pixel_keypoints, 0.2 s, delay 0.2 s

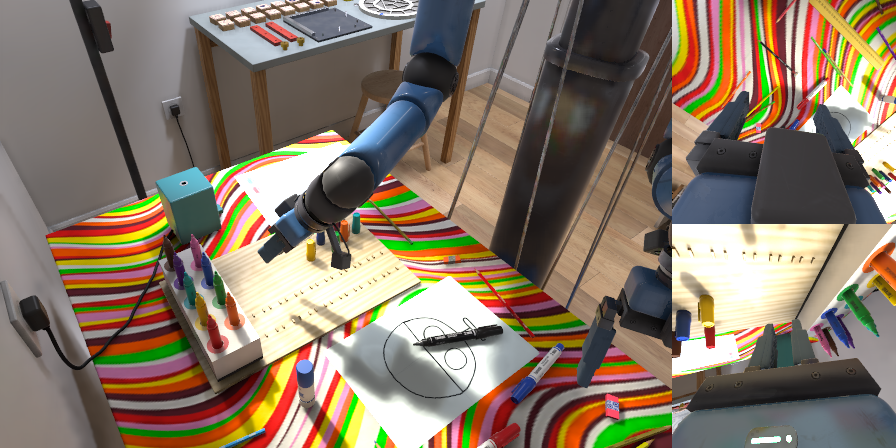R -111 45 855, -58 47 67, -54 39 -74, 23. L 313 171 501, -15 90 40, -91 -29 31, 94. Base. Camera 711, 0 -74 -67

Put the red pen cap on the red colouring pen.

R468455535455508537436519545 L850598500 B500500500
